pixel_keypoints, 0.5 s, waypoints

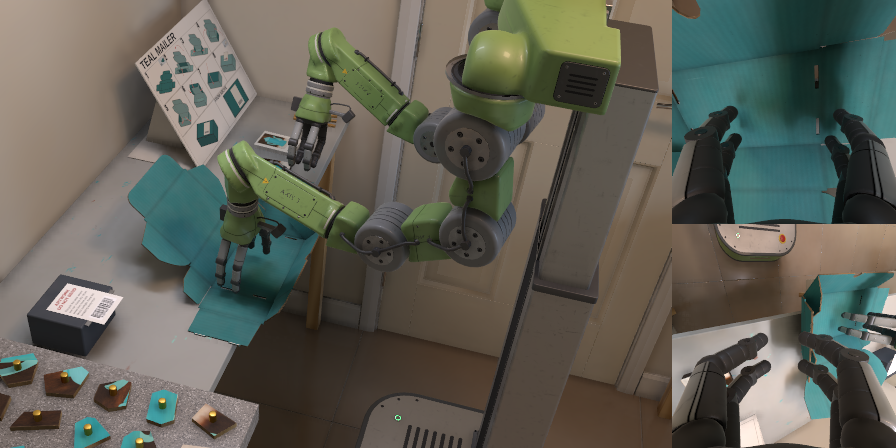R -73 -141 1828, -23 94 24, -25 18 -95, 33, tips 18 -25 147, 18 24 147, -18 24 147, -18 -24 147. L -188 80 1676, -6 74 67, -42 59 -69, 110, tips 19 64 149, 18 -61 150, -18 -61 151, -18 60 150. Base. Camera 1135, 7 -79 -61

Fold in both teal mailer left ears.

R458330451453403465443415457t500492500i500508500m500508500r500492500 L393531454376608478421560454t500491498i500505497m500505498r500496498 B500500500
